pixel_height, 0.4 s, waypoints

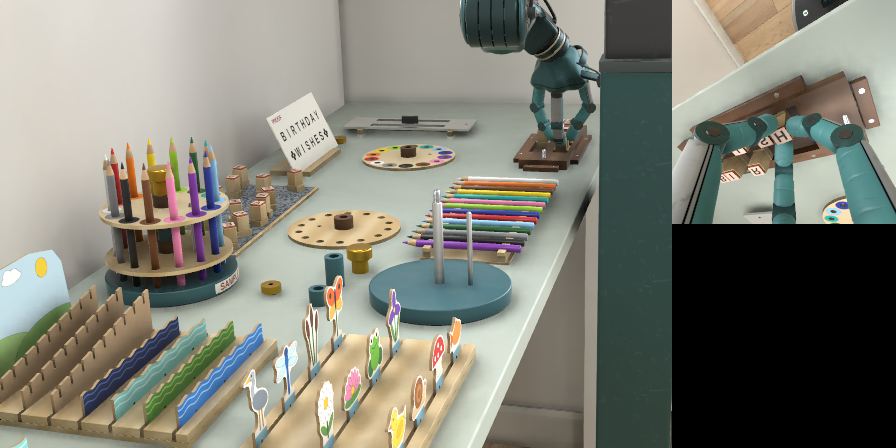R 355 472 1856, 6 98 18, -98 10 -19, 14, tips 0 -16 152, 10 6 151, -16 9 152. Base. Camera 515, -2 31 95, 100 6 0

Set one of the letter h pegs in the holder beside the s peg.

R561133043500500500487t500510495i494497497m514496494 B500500500
